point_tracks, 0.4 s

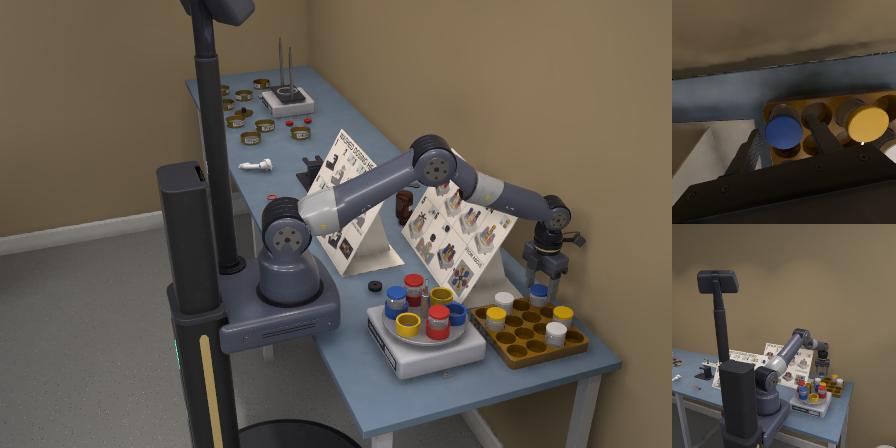R 519 167 1810, 1 87 50, 49 43 -76, 64. Base. Camera 1111, -2 -87 -49
0: (545.7, 248.8, 1.750)
1: (527.9, 280.8, 1.842)
2: (551.2, 297.3, 1.778)
base: (0.000, 0.000, 0.000)

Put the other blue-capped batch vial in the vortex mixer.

0: (545.6, 249.8, 1.752)
1: (531.6, 284.4, 1.833)
2: (547.0, 295.4, 1.791)
